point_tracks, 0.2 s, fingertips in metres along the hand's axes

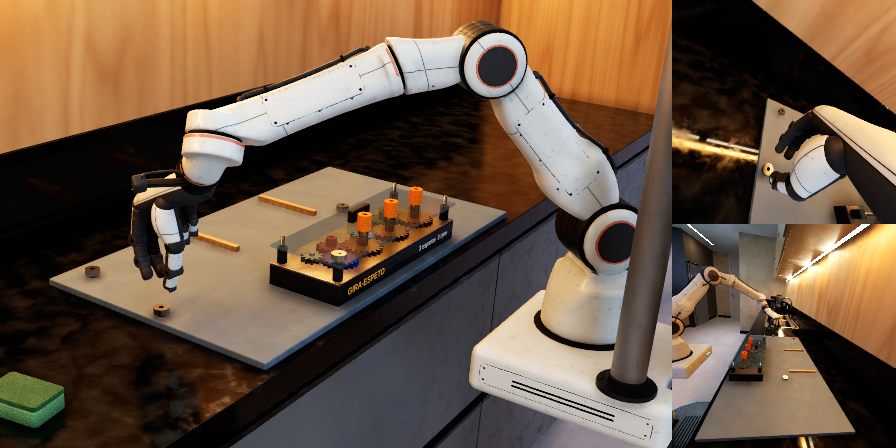R -281 79 1561, -5 93 36, -59 -32 74, 33, tips 21 39 177, 34 94 178, 9 93 178, -14 57 94, -30 55 84. Base. Camera 736, 5 -93 -36
0: (159.1, 202.0, 1.518)
1: (168.2, 277.8, 1.541)
2: (152.9, 266.1, 1.580)
3 thumb: (0.021, 0.039, 0.177)
4 index: (0.034, 0.094, 0.178)
5 middle: (0.009, 0.093, 0.178)
6 ring: (-0.014, 0.057, 0.094)
7 little: (-0.030, 0.055, 0.084)
base: (0.000, 0.000, 0.000)

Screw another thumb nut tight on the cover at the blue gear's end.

0: (159.1, 203.8, 1.519)
1: (167.9, 279.6, 1.542)
2: (152.6, 267.8, 1.582)
3 thumb: (0.022, 0.038, 0.177)
5 middle: (0.009, 0.094, 0.178)
7 little: (-0.030, 0.056, 0.084)
